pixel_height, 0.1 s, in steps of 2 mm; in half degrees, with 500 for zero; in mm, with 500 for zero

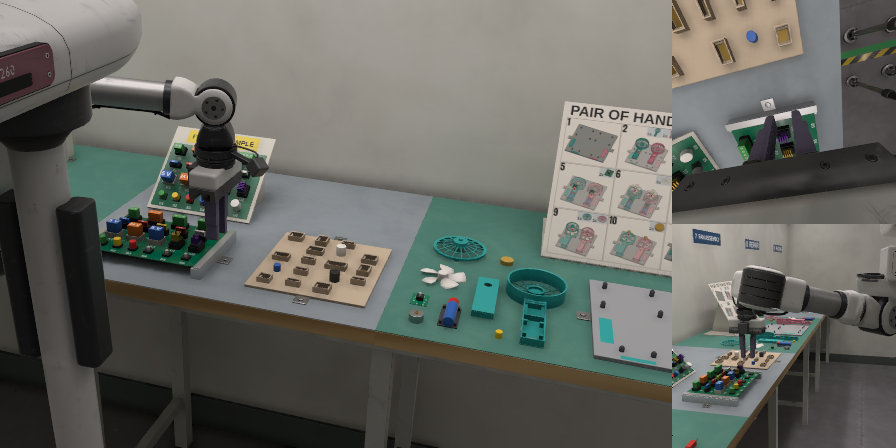R -179 551 1169, -1 100 0, -28 -1 -96, 22. Camera 1427, 2 41 91, 100 -5 0

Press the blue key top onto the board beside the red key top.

R245233435500500500500
